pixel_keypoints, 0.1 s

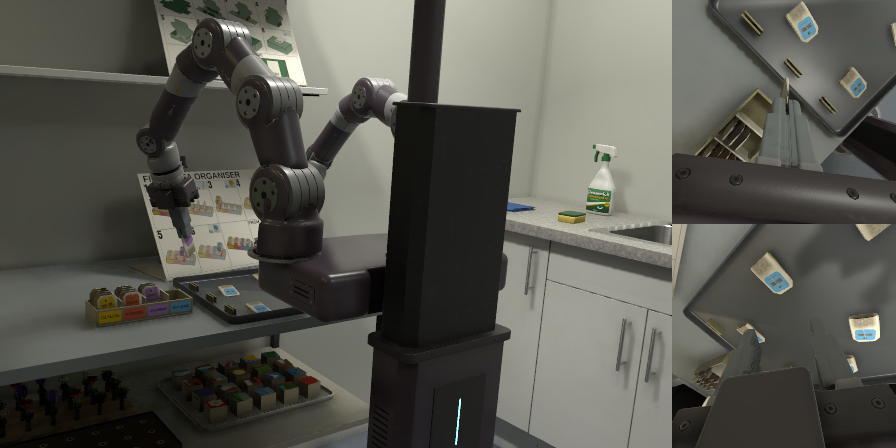R -130 30 1709, -38 92 -4, 91 38 15, 50. L -338 16 1451, 16 87 47, 94 1 -34, 1. Base. Camera 475, 5 -98 -18

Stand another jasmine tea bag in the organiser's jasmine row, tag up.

R474464520454526522477531534 L327444487336524475332522476 B500500500
